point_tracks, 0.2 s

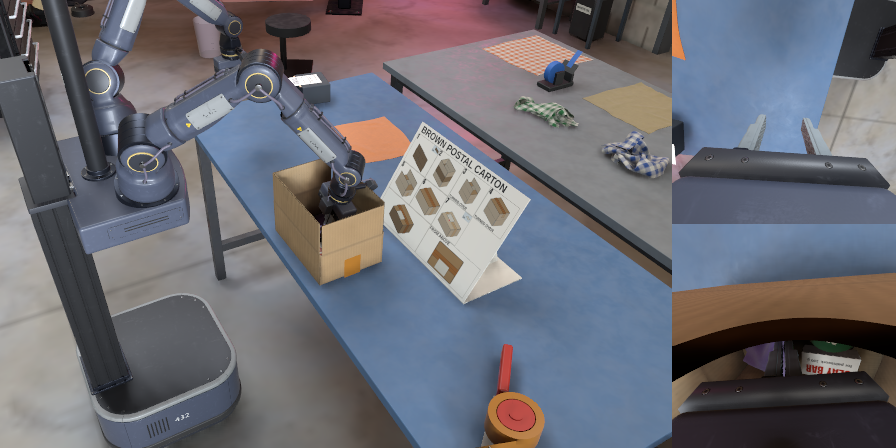R -19 3 1668, -24 61 75, 48 75 -46, 3. L -329 -435 2034, -1 79 61, -86 31 -41, 51. Base. Camera 1083, 1 -79 -61
0: (338.7, 195.1, 1.577)
1: (325.9, 220.9, 1.673)
2: (329.9, 227.3, 1.662)
10: (231.0, 55.2, 1.960)
11: (224.4, 92.6, 2.019)
12: (244.4, 87.8, 2.048)
base: (0.000, 0.000, 0.000)

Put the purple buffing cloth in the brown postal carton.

0: (340.3, 200.1, 1.579)
1: (327.3, 225.4, 1.675)
2: (331.5, 232.1, 1.664)
10: (230.9, 55.2, 1.961)
11: (224.4, 92.6, 2.020)
12: (244.4, 87.8, 2.048)
